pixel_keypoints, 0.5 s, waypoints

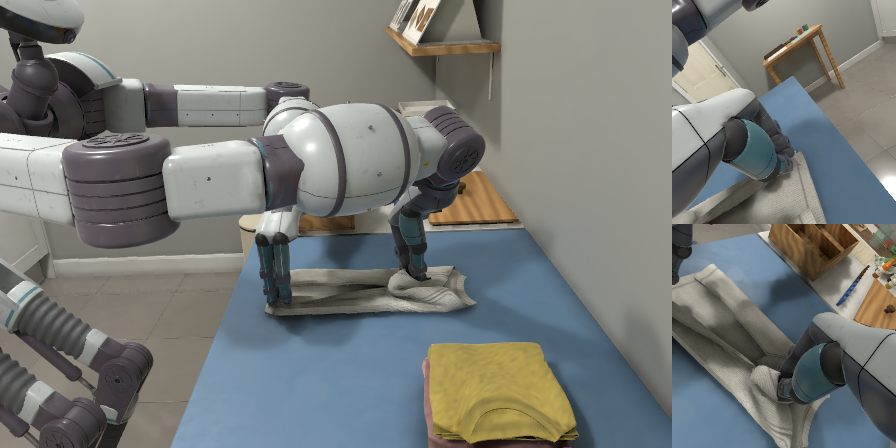R 132 87 951, 8 98 17, -23 -14 96, 0, tips 18 47 154, 30 61 154, 6 63 154. L -97 114 925, 3 99 10, 5 -10 99, 0, tips 20 -47 153, 30 -64 155, 6 -62 154. Base. Camera 479, -5 -93 -37

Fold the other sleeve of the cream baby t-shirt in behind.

R572468501578574498571566515t503493500i500516500m500514500 L438489504443591515439599494t501509500i500485499m500484501
